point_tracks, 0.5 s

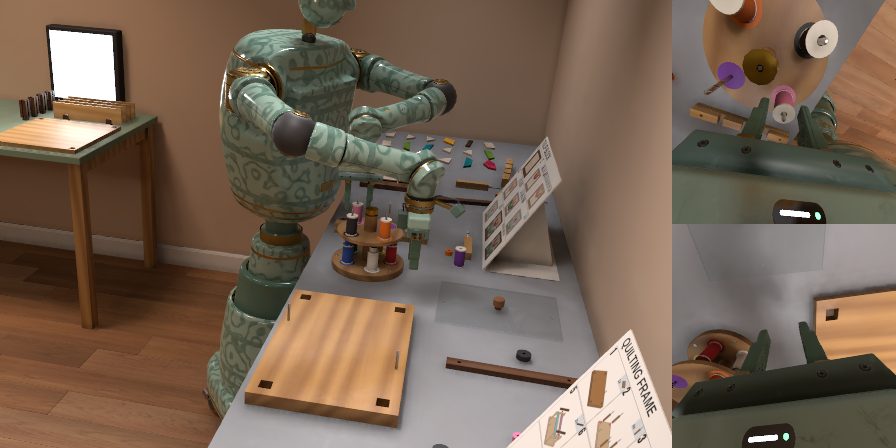R 174 80 1601, -7 93 37, -7 37 -93, 41. L 55 -47 1804, -7 92 38, -100 -7 -2, 41. Base. Camera 778, 6 -92 -38
0: (418.2, 208.5, 1.557)
1: (412.0, 252.9, 1.629)
2: (412.8, 264.1, 1.573)
10: (360.7, 159.2, 1.758)
11: (344.7, 203.6, 1.803)
12: (368.7, 205.3, 1.804)
base: (0.000, 0.000, 0.000)

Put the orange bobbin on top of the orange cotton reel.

0: (431.5, 196.0, 1.636)
1: (424.9, 239.1, 1.707)
2: (426.3, 248.6, 1.654)
10: (375.6, 138.4, 1.785)
11: (359.7, 183.0, 1.829)
12: (383.2, 184.1, 1.833)
